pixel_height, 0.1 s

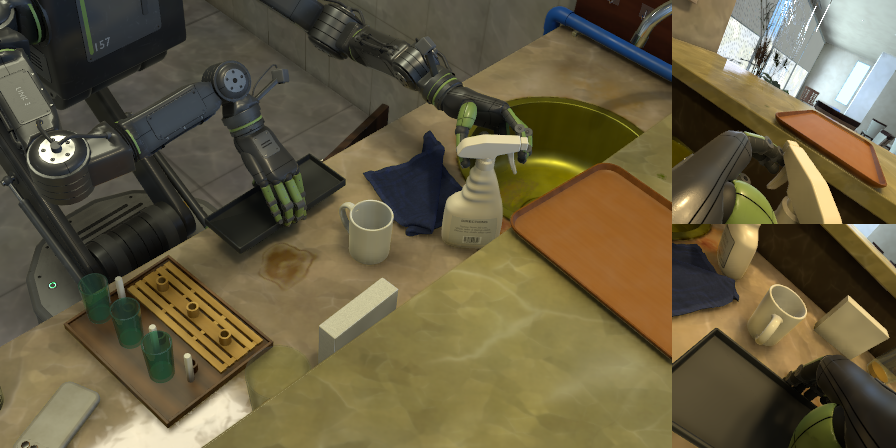R -70 1095 1137, 0 100 0, 70 0 -71, 94, tips 16 -11 124, 21 100 126, 4 97 125, -13 97 122, -28 95 107. L 275 966 1108, 8 37 -93, -98 19 -1, 75, tips 15 -2 125, 24 -91 125, 7 -92 125, -10 -40 66, -21 -39 60. Base. Camera 1153, 2 71 70, 100 -2 0

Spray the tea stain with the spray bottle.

R258196083500500500485t498512503i500496501m500493500r501497500l500500500 L492155187500500500501t500500500i500500500m500500500r500500500l501500500 B500500500
